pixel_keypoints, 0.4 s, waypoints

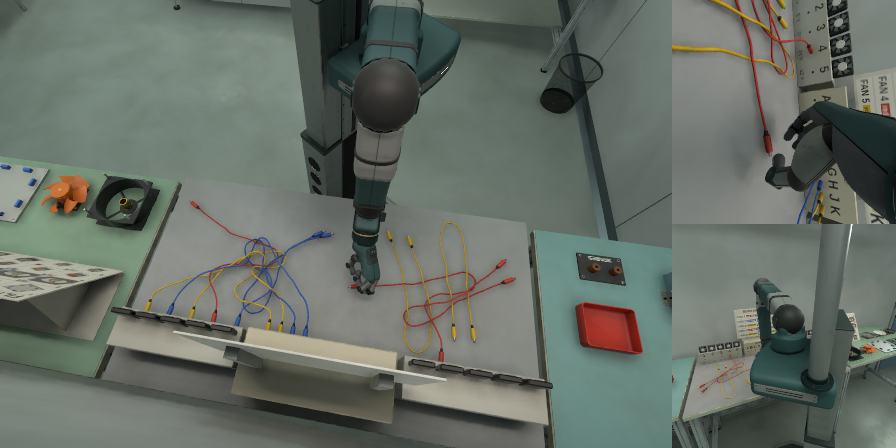R 48 156 938, -45 56 70, 43 82 -38, 15, tips 18 26 106, 18 68 108, 6 43 74. Base. Camera 943, -1 -44 -90

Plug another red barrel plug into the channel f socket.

R541563534514586527522606525t500500501i500500500m500500500 B500500500
